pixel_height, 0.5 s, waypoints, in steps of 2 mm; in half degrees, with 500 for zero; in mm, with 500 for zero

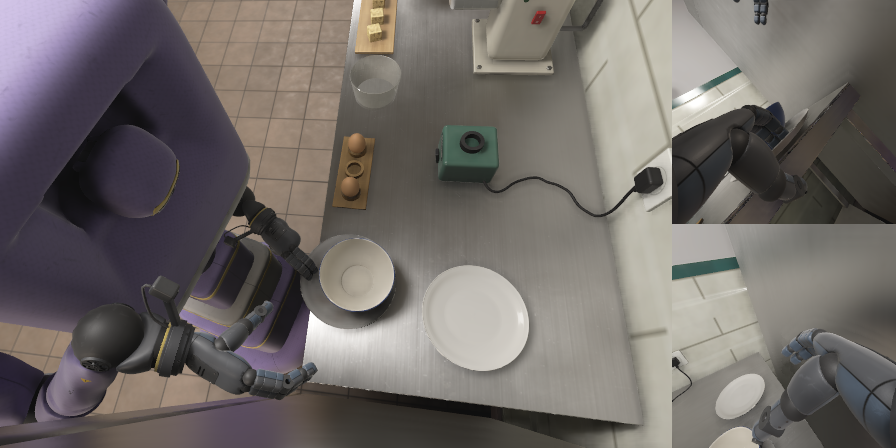R -117 497 50, 68 59 43, 57 -5 -82, 83, tips 17 -11 104, 26 92 107, 7 92 107. L -149 777 234, 47 79 -39, -61 61 50, 52, tips 17 -7 105, 26 -74 106, 7 -74 106. Camera 1681, -9 92 39, 100 10 0

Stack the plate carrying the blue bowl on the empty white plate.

R282339592500500500500 L284265452496497495499t500499500i500501500m500501500
